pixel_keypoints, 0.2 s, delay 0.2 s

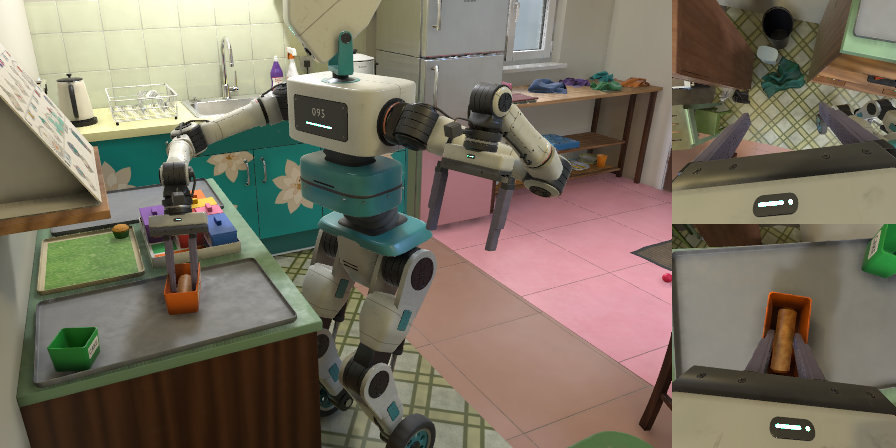R -352 143 1322, 9 99 -5, -99 8 -15, 36. L 243 19 1114, -17 96 21, -68 -27 68, 128. Base. Camera 675, -2 -92 -39

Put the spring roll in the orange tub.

R343508498360583497335587497 L636423500 B500500500
